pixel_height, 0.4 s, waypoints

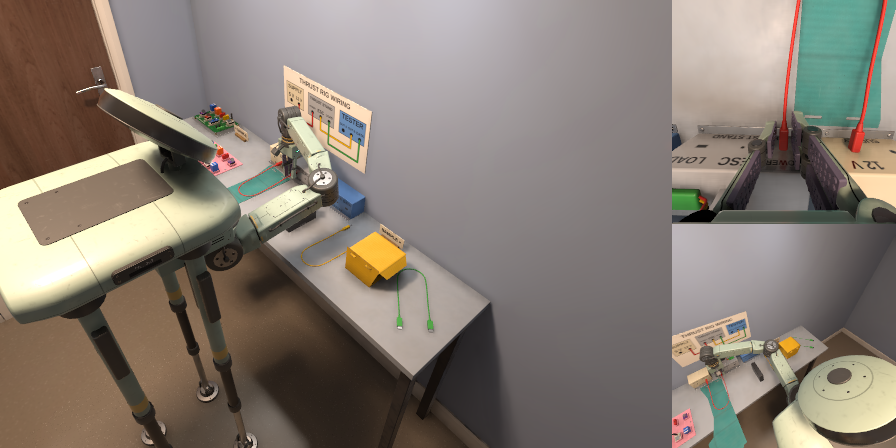R -130 994 1394, 0 100 0, -70 0 72, 19. Base. Camera 1044, 3 67 74, 100 -5 0

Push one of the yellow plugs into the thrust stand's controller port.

R290167079501502499514 B500500500
